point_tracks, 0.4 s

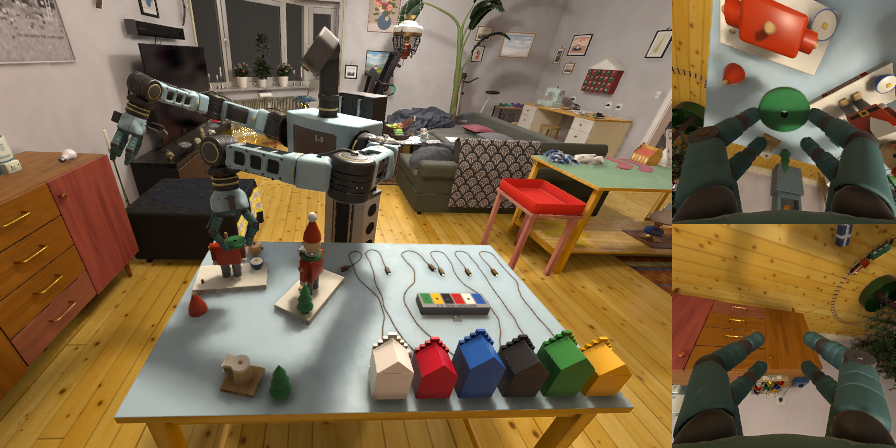R -655 -207 920, -43 88 20, 33 37 -87, 40, tips 18 -28 131, 19 28 131, -19 27 131, -19 -27 131. L -250 43 746, 5 94 32, 89 -19 42, 47, tips 18 32 131, 19 -32 131, -19 -27 131, -19 27 131. Base. Camera 607, 5 -87 -49
0: (133.8, 118.7, 0.895)
1: (125.0, 154.1, 0.946)
2: (119.4, 157.4, 0.894)
3: (0.018, -0.028, 0.131)
4: (0.019, 0.028, 0.131)
5: (-0.019, 0.027, 0.131)
6: (-0.019, -0.027, 0.131)
10: (226.9, 193.1, 0.707)
11: (248.5, 237.2, 0.760)
12: (220.8, 243.0, 0.732)
13: (0.018, 0.032, 0.131)
14: (0.019, -0.032, 0.131)
15: (-0.019, -0.027, 0.131)
16: (-0.019, 0.027, 0.131)
base: (0.000, 0.000, 0.000)

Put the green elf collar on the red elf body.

0: (133.8, 118.6, 0.896)
1: (124.9, 154.0, 0.946)
2: (119.4, 157.3, 0.894)
5: (-0.019, 0.028, 0.131)
10: (217.0, 179.3, 0.753)
11: (234.0, 223.1, 0.799)
12: (213.2, 225.7, 0.782)
13: (0.018, 0.029, 0.131)
14: (0.019, -0.027, 0.131)
15: (-0.019, -0.028, 0.131)
